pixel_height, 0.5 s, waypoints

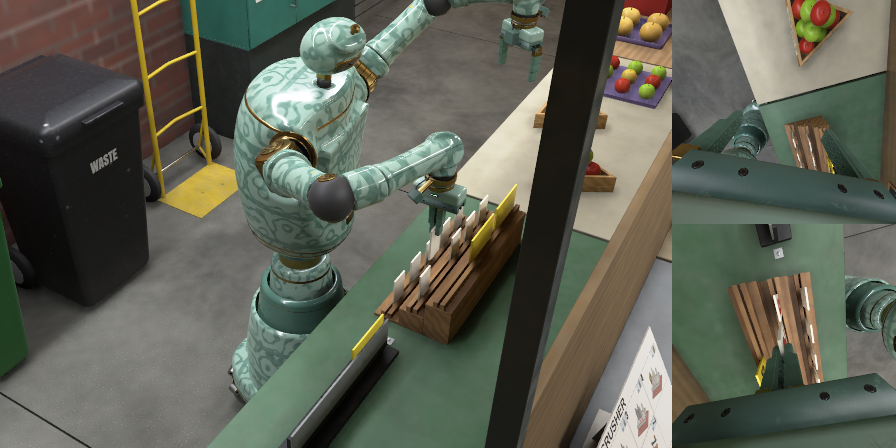R 229 1065 1415, 1 100 0, -85 0 53, 3. L 481 900 1903, 0 100 0, 50 0 -87, 110. Base. Camera 1297, 0 60 80, 100 0 0

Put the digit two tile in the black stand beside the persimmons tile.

R390271230500500501497 L516067397
